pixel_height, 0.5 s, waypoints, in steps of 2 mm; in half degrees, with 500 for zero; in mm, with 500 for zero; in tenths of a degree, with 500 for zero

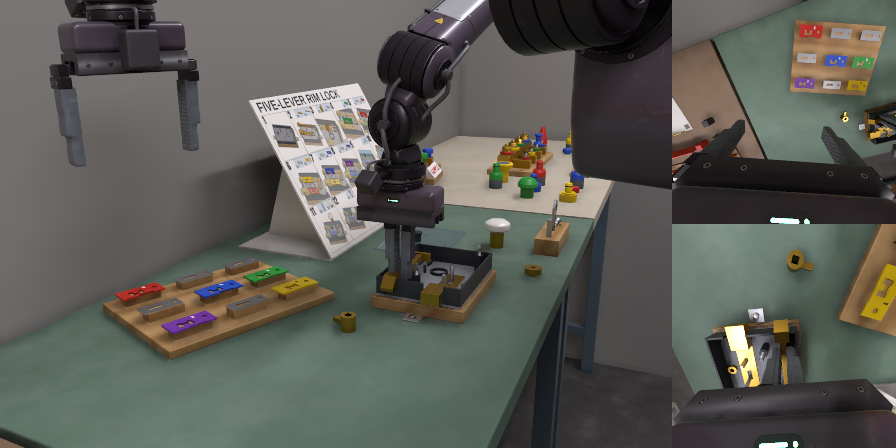R 83 312 834, 1 100 1, -89 0 46, 7. L -207 99 644, 0 100 0, 77 0 64, 110. Base. Camera 1208, -1 28 96, 100 2 0

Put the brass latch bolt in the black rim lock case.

R400276443500500500493 L135145555500500500500 B500500500
